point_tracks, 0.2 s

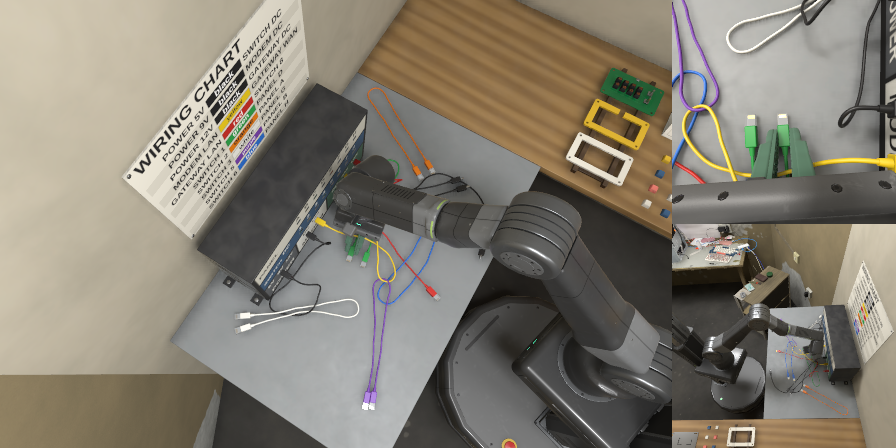R 40 56 1134, -15 68 72, -93 -34 12, 12. Base. Camera 1878, -1 -30 -95
0: (361.5, 211.6, 1.048)
1: (358.1, 248.9, 1.132)
2: (345.6, 244.4, 1.136)
base: (0.000, 0.000, 0.000)

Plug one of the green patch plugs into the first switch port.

0: (361.6, 211.7, 1.048)
1: (355.9, 248.1, 1.133)
2: (347.9, 245.2, 1.135)
